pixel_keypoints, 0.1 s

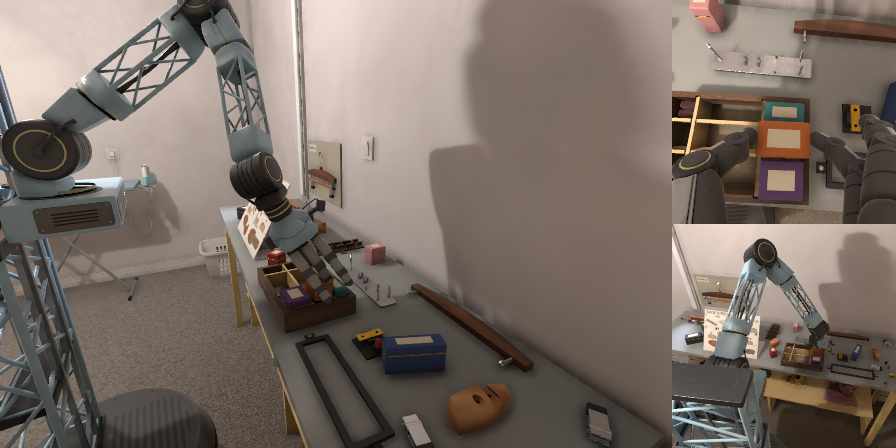R -44 115 793, 44 78 45, 44 26 -86, 68, tips 0 -47 176, 30 104 172, 0 44 178, -30 103 171. Camera 463, -2 -95 -30

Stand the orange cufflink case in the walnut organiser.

R457514502477561494487578511t500505499i500500500m500492499r500500500
